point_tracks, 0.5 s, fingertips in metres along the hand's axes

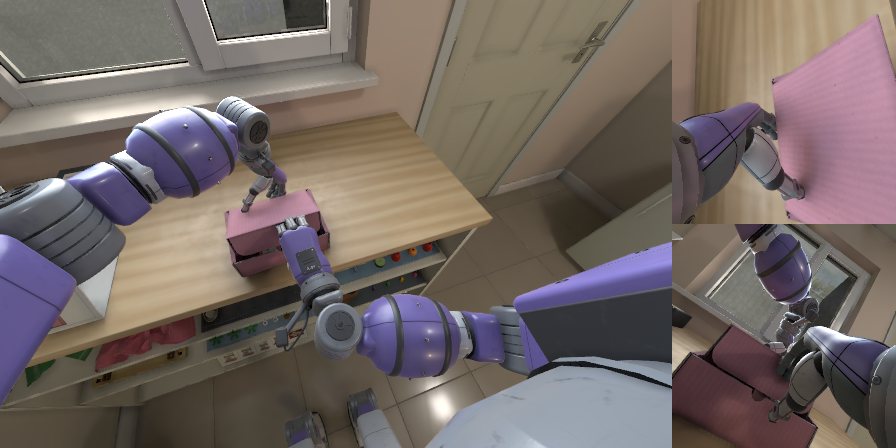R -99 27 503, -32 -23 92, -24 -92 -31, 41, tips 9 0 125, 22 57 124, 5 56 124, -13 59 122. L -184 -50 601, -45 73 51, -52 25 -82, 82, tips 15 3 124, 21 -94 125, 4 -93 125, -12 -93 122. Base. Head -18 54. Camera 1390, 0 -59 -81
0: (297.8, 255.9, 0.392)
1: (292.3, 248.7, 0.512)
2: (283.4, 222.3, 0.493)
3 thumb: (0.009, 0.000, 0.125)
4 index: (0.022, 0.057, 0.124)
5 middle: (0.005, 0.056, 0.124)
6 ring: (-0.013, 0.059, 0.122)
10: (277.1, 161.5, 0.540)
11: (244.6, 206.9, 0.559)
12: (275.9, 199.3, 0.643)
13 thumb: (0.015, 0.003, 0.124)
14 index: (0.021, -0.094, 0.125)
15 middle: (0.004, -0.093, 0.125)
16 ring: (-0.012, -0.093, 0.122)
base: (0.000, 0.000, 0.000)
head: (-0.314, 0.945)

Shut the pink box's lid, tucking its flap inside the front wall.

0: (301.0, 263.5, 0.409)
1: (294.1, 253.3, 0.529)
2: (285.2, 227.4, 0.507)
3 thumb: (0.008, 0.000, 0.125)
4 index: (0.021, 0.058, 0.124)
5 middle: (0.005, 0.060, 0.126)
6 ring: (-0.013, 0.059, 0.123)
10: (277.7, 166.1, 0.549)
11: (248.7, 209.7, 0.576)
12: (274.1, 203.3, 0.645)
13 thumb: (0.015, -0.014, 0.125)
14 index: (0.020, -0.086, 0.126)
15 middle: (0.004, -0.089, 0.125)
